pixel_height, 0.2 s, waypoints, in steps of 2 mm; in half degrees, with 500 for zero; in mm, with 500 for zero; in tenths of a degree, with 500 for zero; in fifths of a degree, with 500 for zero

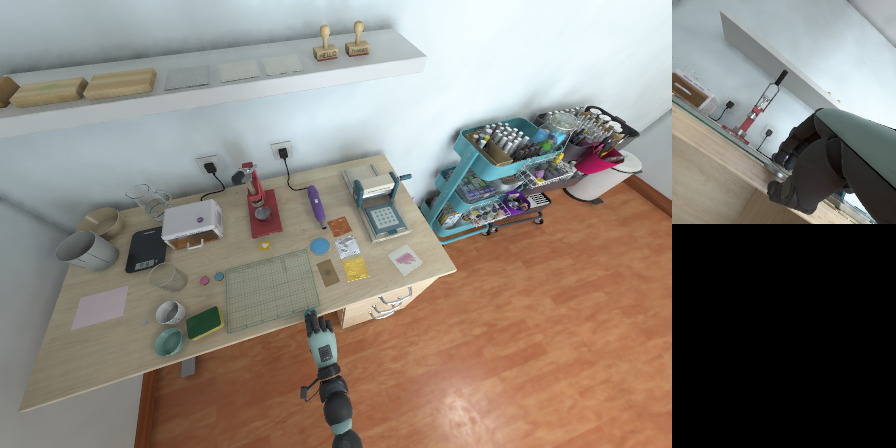R -78 769 128, -25 55 80, -16 -84 52, 21, tips 15 26 124, 22 63 125, 5 63 125, -11 40 66, -27 37 60. Base. Head -17 57. Camera 1508, 0 84 54, 100 0 0

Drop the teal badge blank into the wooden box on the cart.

R311319370500500500493t500502500i500495500m500495500r500500500l500500500 B500500500
